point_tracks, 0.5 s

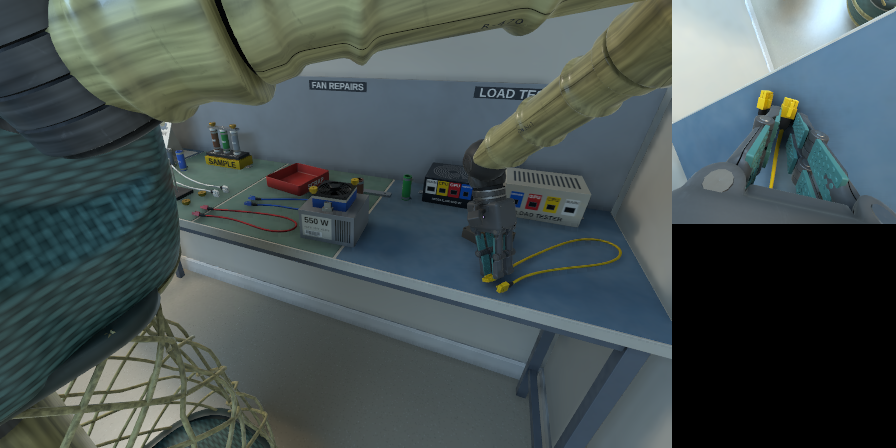R 348 92 709, 18 97 17, -41 -8 91, 19. Base. Camera 1318, -2 -86 -50
0: (489.9, 211.7, 0.688)
1: (503.2, 267.4, 0.691)
2: (487.7, 263.8, 0.726)
base: (0.000, 0.000, 0.000)

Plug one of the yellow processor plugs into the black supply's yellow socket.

0: (505.7, 221.5, 0.660)
1: (498.9, 273.4, 0.706)
2: (485.9, 264.8, 0.733)
base: (0.000, 0.000, 0.001)
